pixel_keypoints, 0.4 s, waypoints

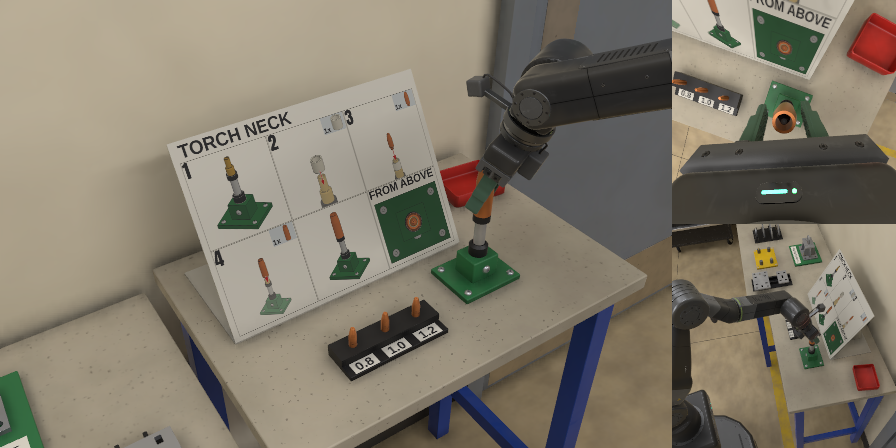R 216 -43 1048, -28 63 72, 55 -51 66, 45. Camera 1574, -3 -80 -60

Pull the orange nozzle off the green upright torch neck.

R683366499642458514648449485
